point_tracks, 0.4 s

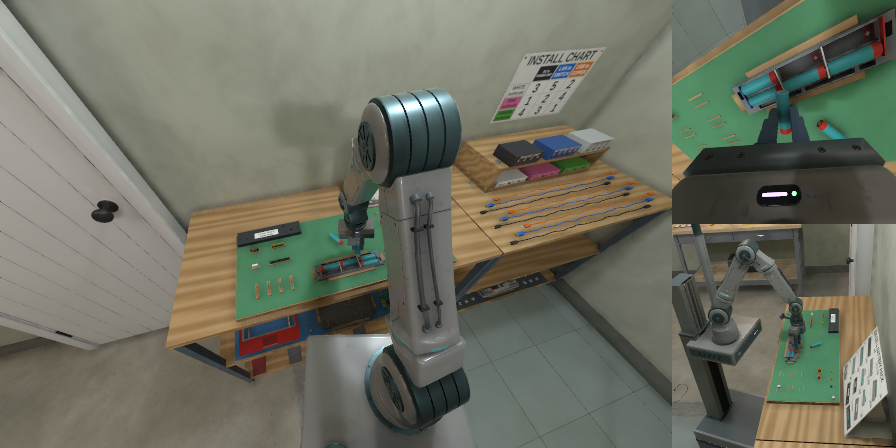R 76 77 782, 12 65 75, -99 3 13, 17. Base. Camera 720, 0 -66 -75
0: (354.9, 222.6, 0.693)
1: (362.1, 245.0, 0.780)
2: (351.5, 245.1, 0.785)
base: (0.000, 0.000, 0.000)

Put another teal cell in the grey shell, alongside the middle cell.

0: (351.4, 233.9, 0.664)
1: (356.3, 251.0, 0.764)
2: (351.7, 254.4, 0.759)
